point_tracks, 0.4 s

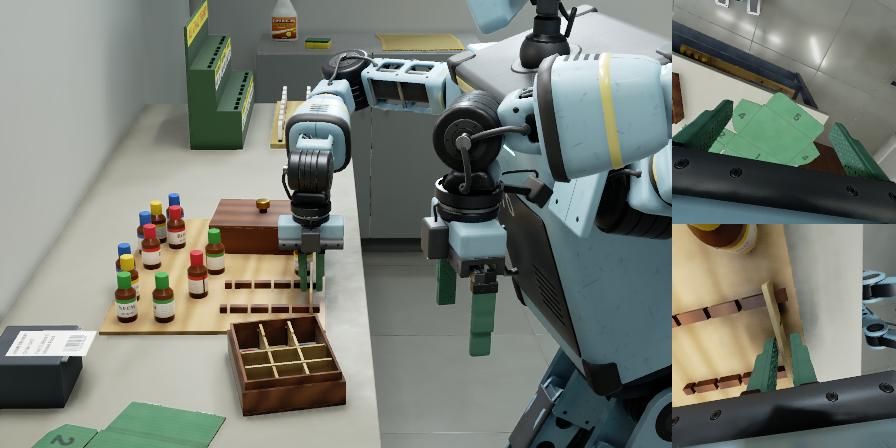R -43 104 1707, 0 93 37, 100 0 1, 16. L 136 101 1047, 0 93 37, 18 36 -91, 110. Base. Camera 761, 0 -93 -37
0: (310.0, 218.6, 1.663)
1: (300.4, 282.4, 1.707)
2: (320.8, 282.3, 1.707)
10: (466.9, 212.3, 1.003)
11: (480.4, 345.3, 0.988)
12: (444.0, 290.9, 1.107)
base: (0.000, 0.000, 0.000)

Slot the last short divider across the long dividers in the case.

0: (310.1, 218.5, 1.663)
1: (304.9, 282.3, 1.707)
2: (316.3, 282.3, 1.707)
10: (466.7, 212.6, 1.003)
11: (480.2, 345.5, 0.988)
12: (443.8, 291.1, 1.107)
